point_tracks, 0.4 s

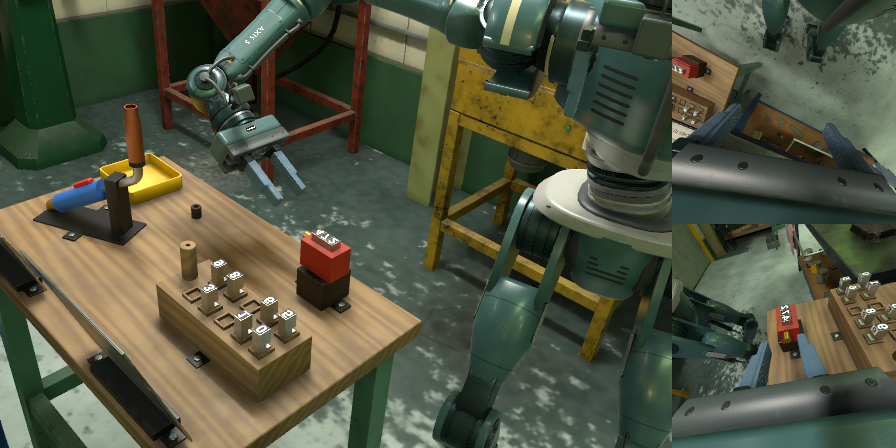R -75 -49 978, 60 78 -21, -69 36 -63, 36. L 314 -114 697, -6 84 54, 88 30 -37, 110. Base. Camera 630, 6 -84 -54
0: (239.9, 130.8, 1.003)
1: (298.6, 184.6, 0.995)
2: (271.0, 196.8, 0.960)
10: (666.5, 2.2, 0.632)
11: (694.2, 132.1, 0.673)
12: (567.2, 102.4, 0.721)
base: (0.000, 0.000, 0.000)

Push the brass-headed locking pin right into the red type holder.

0: (234.7, 116.3, 0.998)
1: (293.8, 170.0, 0.991)
2: (265.9, 181.8, 0.956)
10: (666.5, 2.2, 0.632)
11: (694.3, 132.2, 0.673)
12: (567.2, 102.4, 0.721)
